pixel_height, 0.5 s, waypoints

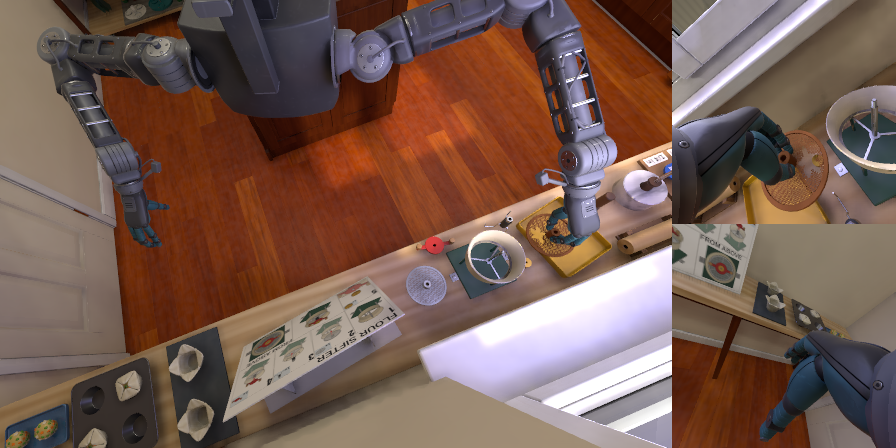R -598 801 321, 0 100 0, -4 0 -100, 96, tips 15 -12 123, 21 106 124, 4 106 125, -13 107 122. L 484 782 255, -1 100 1, -35 -1 94, 14, tips 15 -31 124, 24 -59 126, 6 -60 125, -10 -43 56. Base. Camera 943, -9 93 36, 100 9 0

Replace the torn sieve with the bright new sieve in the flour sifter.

R160224142 L567230081500500500487t502486496i498507497m500506498r500500500 B500500500
